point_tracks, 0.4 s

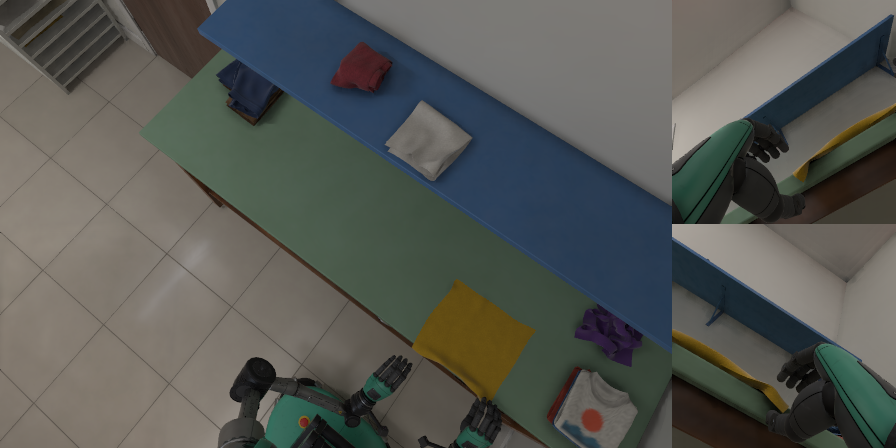R 419 514 1115, 48 -80 36, 6 -38 -92, 37, tips 15 20 124, 21 72 125, 4 72 125, -13 73 122, -28 74 109. L 202 423 1158, 68 -65 34, -11 37 92, 56, tips 15 -11 125, 21 -82 125, 4 -82 125, -13 -83 121, -28 -85 109. Base. Camera 1219, 0 -27 -96
0: (465.9, 443.9, 1.072)
1: (476.8, 401.4, 1.142)
2: (484.9, 402.3, 1.089)
3: (0.015, 0.020, 0.124)
4: (0.021, 0.072, 0.125)
5: (0.004, 0.072, 0.125)
6: (-0.013, 0.073, 0.122)
7: (-0.028, 0.074, 0.109)
10: (377.0, 397.3, 1.117)
11: (399.4, 365.3, 1.193)
12: (406.2, 364.4, 1.123)
13: (0.015, -0.011, 0.125)
14: (0.021, -0.082, 0.125)
15: (0.004, -0.082, 0.125)
16: (-0.013, -0.083, 0.121)
17: (-0.028, -0.085, 0.109)
base: (0.000, 0.000, 0.000)

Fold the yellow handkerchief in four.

0: (466.6, 444.6, 1.065)
1: (478.4, 401.9, 1.128)
2: (484.6, 402.6, 1.089)
3: (0.015, 0.027, 0.124)
4: (0.021, 0.064, 0.126)
5: (0.004, 0.064, 0.125)
6: (-0.013, 0.062, 0.122)
7: (-0.028, 0.066, 0.109)
